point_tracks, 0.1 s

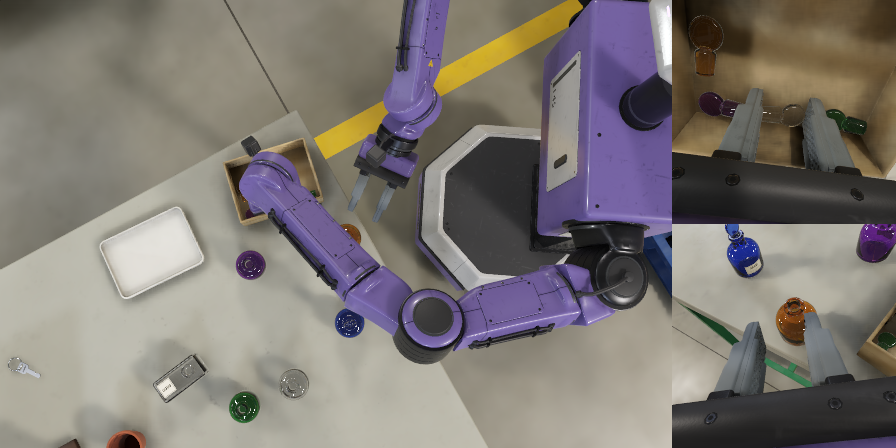R 53 -28 1171, -34 81 48, -91 -41 5, 36. L -107 -41 1264, 0 13 99, 96 -28 3, 37. Camera 1265, -1 -13 -99
0: (390.9, 148.0, 1.113)
1: (379.5, 213.5, 1.169)
2: (350.5, 200.4, 1.172)
10: (272.9, 190.0, 1.145)
11: (293.3, 196.9, 1.265)
12: (264.3, 205.4, 1.263)

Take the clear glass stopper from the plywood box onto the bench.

0: (390.9, 148.0, 1.114)
1: (379.5, 213.5, 1.169)
2: (350.4, 200.4, 1.172)
10: (272.1, 188.4, 1.133)
11: (291.8, 195.8, 1.252)
12: (264.5, 203.9, 1.251)
